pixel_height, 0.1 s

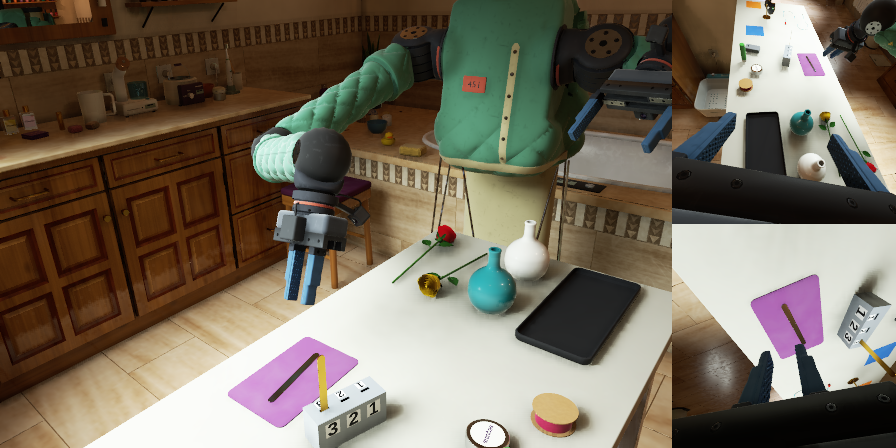R -71 412 687, -20 88 -43, 71 -17 -68, 28. L 414 224 809, -65 61 -44, -53 4 84, 110. Camera 511, -2 40 92, 100 4 0

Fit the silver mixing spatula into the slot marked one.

R298315080499487515500 L610136286500500500500
